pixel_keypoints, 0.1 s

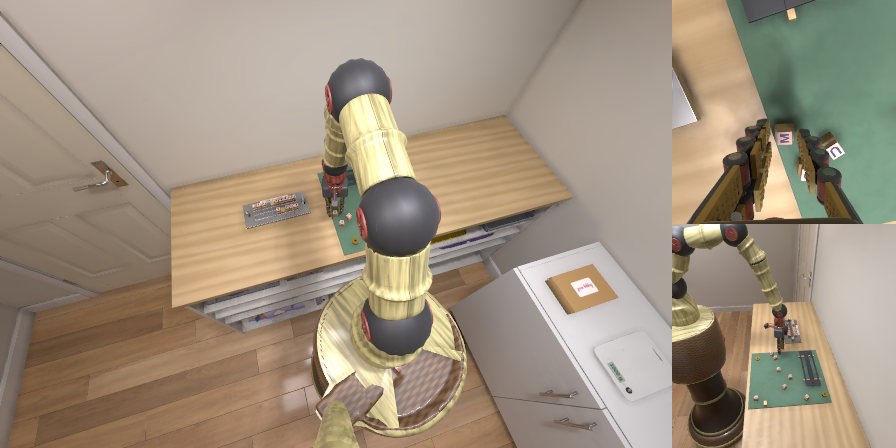R -4 -57 1130, 0 49 87, 100 -2 2, 28. Base. Camera 1016, 0 -48 -88

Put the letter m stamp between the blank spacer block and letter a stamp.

R498454508494480508502479508 B500500500
